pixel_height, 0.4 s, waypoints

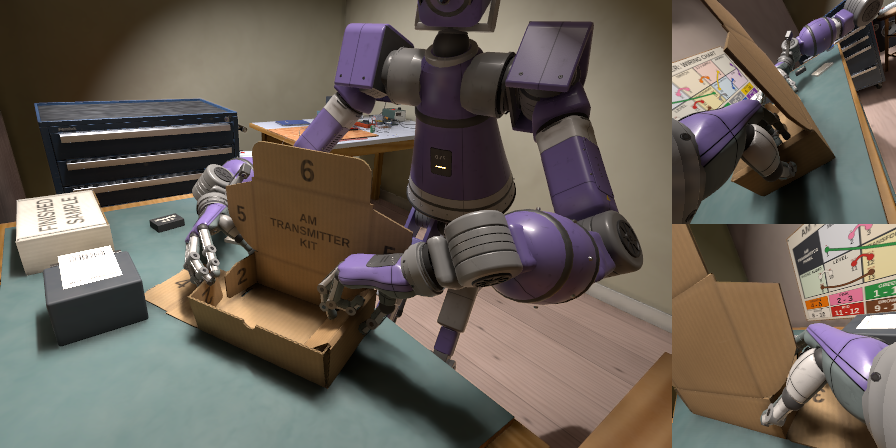R -147 339 569, 66 55 -52, -47 -24 -85, 96, tips 16 -11 122, 21 106 124, 5 106 125, -14 108 121. L 37 351 462, -25 96 12, 86 28 -42, 35, tips 14 -21 124, 24 -73 126, 6 -69 126, -10 -41 65. Base. Camera 419, 2 41 91, 100 -5 0

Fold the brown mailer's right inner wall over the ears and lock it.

R237268075502499498500t497503500i500500500m484502499r512491501 L348316067500500500497t501498500m501501500r500500499 B500500500
